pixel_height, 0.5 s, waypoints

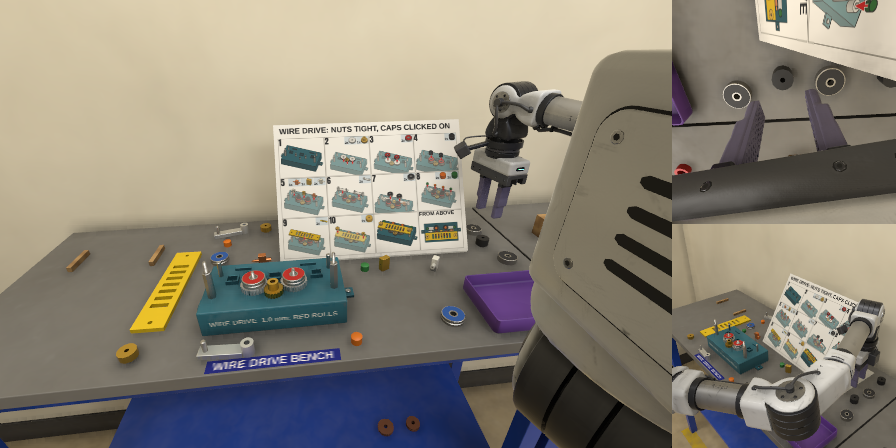R 334 315 654, 0 100 0, -28 0 96, 40. Base. Camera 412, -1 47 88, 100 1 0

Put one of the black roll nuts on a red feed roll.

R482238017501501499500 B500500500
